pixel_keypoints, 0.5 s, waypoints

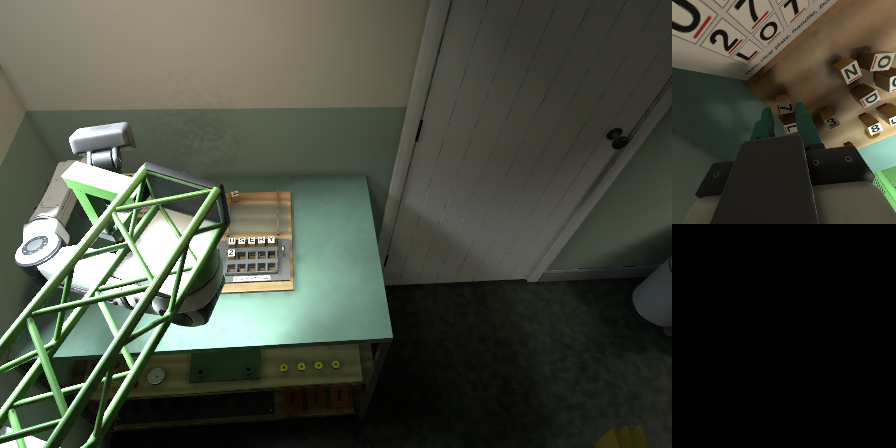R -650 -8 1462, -5 61 79, 92 33 -19, 33. Base. Camera 1266, 6 -61 -79

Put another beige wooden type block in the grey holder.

R279467516285500515299508515 B500500500
